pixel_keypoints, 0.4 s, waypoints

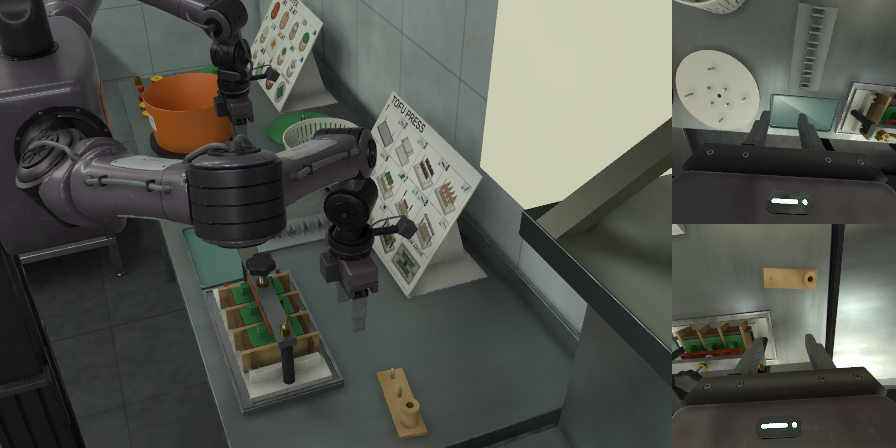R 23 135 1149, 1 81 58, 33 55 -77, 60. L -211 -180 1598, 2 81 58, 35 54 -77, 40. Base. Camera 1008, -2 -81 -58

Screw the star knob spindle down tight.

R516537498506604498525651498 L399303500 B500500500
